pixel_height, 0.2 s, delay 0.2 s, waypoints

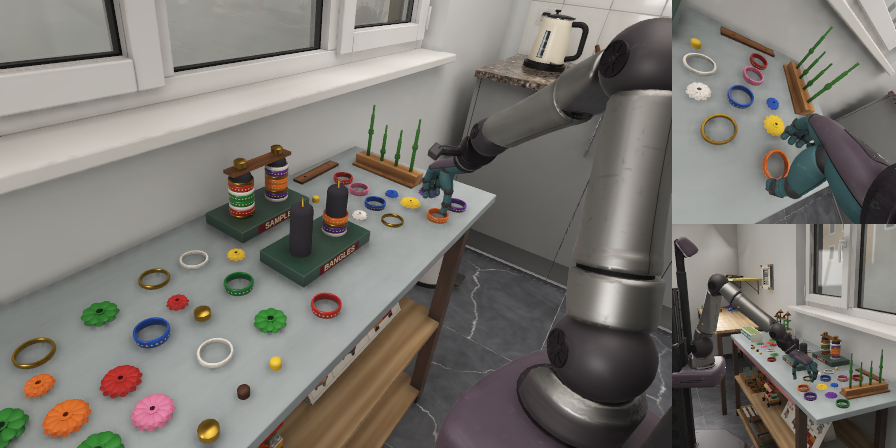R 281 484 914, 0 100 0, -30 0 95, 64, tips 15 7 125, 21 86 126, 4 86 126, -12 87 122, -28 89 109. Base. Camera 536, 4 53 85, 100 -8 0

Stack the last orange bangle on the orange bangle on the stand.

R438200048500500500501t500500500i500500500m500500500r500500500l500500500 B500500500
